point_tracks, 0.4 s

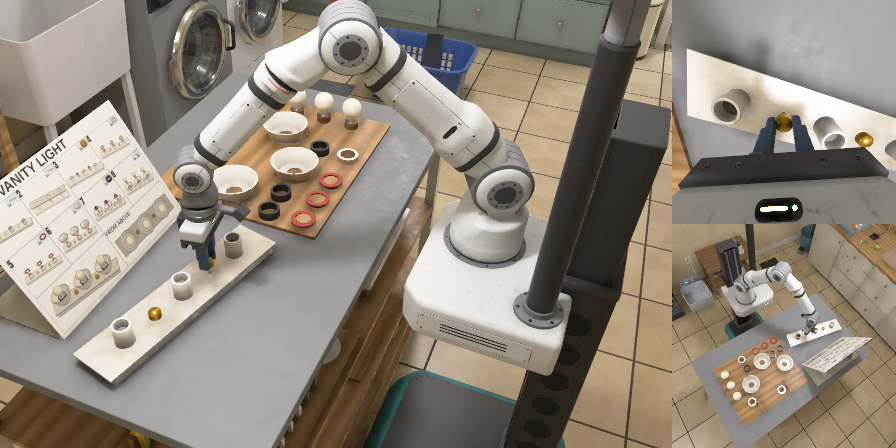R -261 71 1384, -2 76 64, -21 63 -75, 23. Base. Camera 1015, 2 -77 -64
0: (199.8, 212.1, 1.307)
1: (210.1, 251.0, 1.400)
2: (202.5, 265.2, 1.368)
base: (0.000, 0.000, 0.000)

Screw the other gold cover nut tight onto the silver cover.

0: (200.5, 214.5, 1.312)
1: (209.8, 254.8, 1.401)
2: (204.1, 265.5, 1.377)
